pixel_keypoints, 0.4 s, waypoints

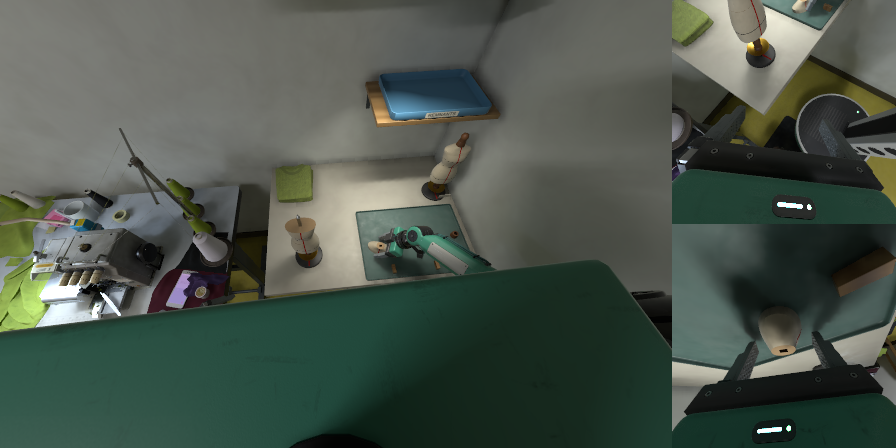R 185 95 967, -53 26 81, -31 83 -47, 80. L -286 270 666, 50 -3 87, 53 80 -28, 110. Base. Camera 916, -1 -50 -87

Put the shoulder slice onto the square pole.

R562525505545518505540549505 L360664500 B500500500
